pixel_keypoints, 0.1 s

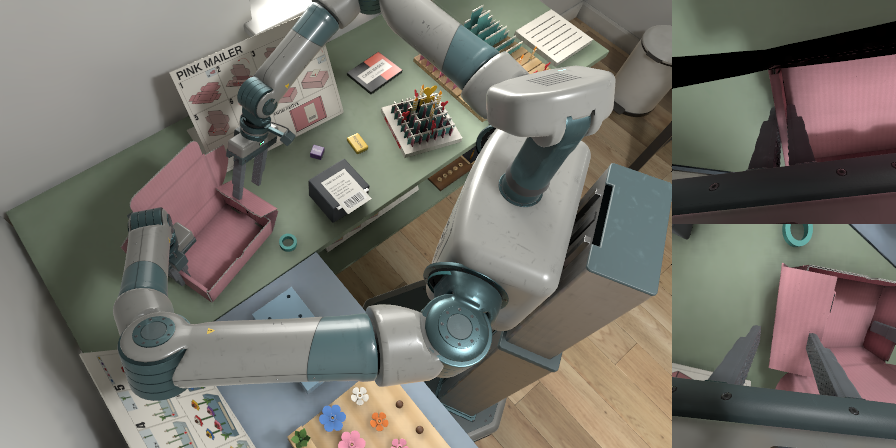R -222 -93 1276, -21 69 70, -53 52 -67, 63. L -371 129 1233, -3 47 88, 56 -72 40, 9. Base. Camera 1185, 3 -47 -88

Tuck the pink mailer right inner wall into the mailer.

R413403512419446513393472502 L334547500350573498343582501 B500500500
